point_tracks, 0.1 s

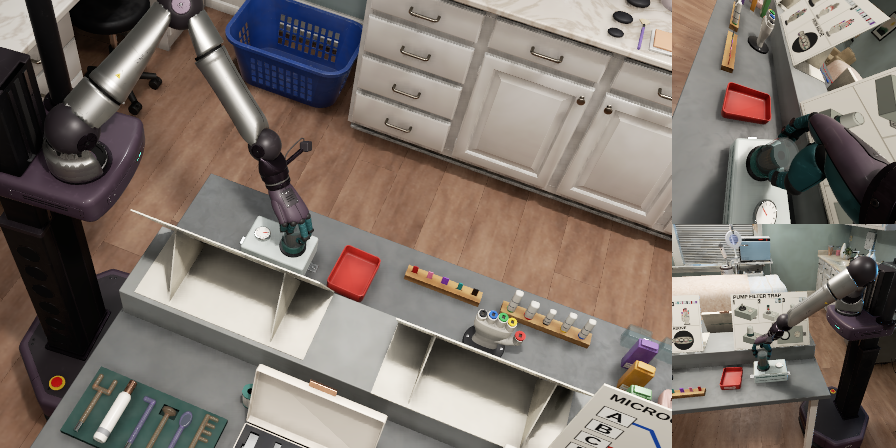R -101 12 1887, -10 59 80, 62 67 -41, 46, tips 15 16 124, 24 77 125, 6 77 125, -10 43 56, -22 41 51. Base. Camera 2514, 10 -59 -80
0: (296.5, 197.6, 1.791)
1: (285.3, 218.9, 1.901)
2: (301.5, 237.1, 1.874)
3: (0.015, 0.016, 0.124)
4: (0.024, 0.077, 0.125)
5: (0.006, 0.077, 0.125)
6: (-0.010, 0.043, 0.056)
7: (-0.022, 0.041, 0.051)
base: (0.000, 0.000, 0.000)

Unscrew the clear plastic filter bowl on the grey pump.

0: (296.1, 197.7, 1.792)
1: (286.8, 221.2, 1.899)
2: (299.7, 235.0, 1.878)
3: (0.020, 0.059, 0.109)
4: (0.022, 0.055, 0.120)
5: (0.006, 0.057, 0.119)
7: (-0.021, 0.041, 0.051)
